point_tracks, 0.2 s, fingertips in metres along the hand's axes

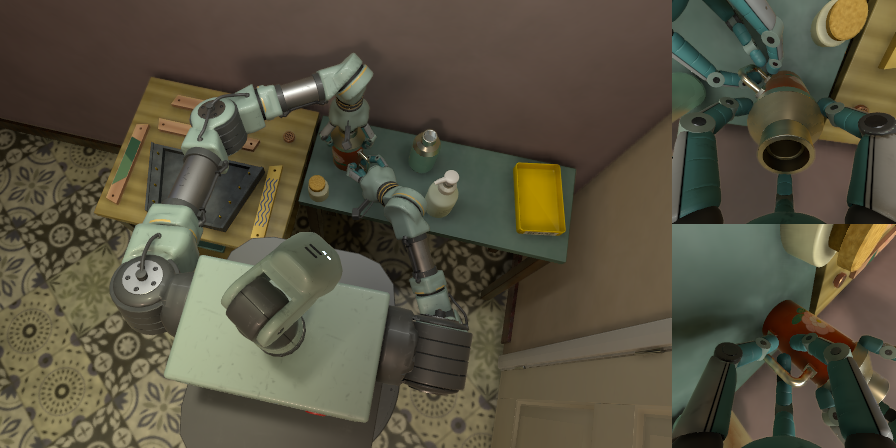R 63 -144 1286, -38 -47 80, -24 -78 -58, 16, tips 0 -16 147, 14 8 147, -14 8 146. L 32 -222 1240, 1 31 95, -90 42 -12, 79, tips 0 50 146, 41 -23 146, -40 -22 146. Base. Camera 1238, -1 -31 -95
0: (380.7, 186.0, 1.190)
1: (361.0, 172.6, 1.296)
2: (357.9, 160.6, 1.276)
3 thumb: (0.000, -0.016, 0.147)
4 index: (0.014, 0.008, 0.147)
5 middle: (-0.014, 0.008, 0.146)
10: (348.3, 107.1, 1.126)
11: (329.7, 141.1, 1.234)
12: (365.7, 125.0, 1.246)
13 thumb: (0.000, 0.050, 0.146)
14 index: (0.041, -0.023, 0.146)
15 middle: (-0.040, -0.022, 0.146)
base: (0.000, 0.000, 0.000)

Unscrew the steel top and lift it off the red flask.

0: (380.7, 186.2, 1.190)
1: (361.1, 172.5, 1.296)
2: (358.1, 160.9, 1.276)
3 thumb: (0.000, -0.016, 0.146)
5 middle: (-0.012, 0.007, 0.146)
10: (348.3, 107.8, 1.127)
11: (329.2, 141.6, 1.235)
12: (366.6, 125.4, 1.247)
13 thumb: (0.000, 0.052, 0.146)
14 index: (0.043, -0.024, 0.146)
15 middle: (-0.042, -0.023, 0.146)
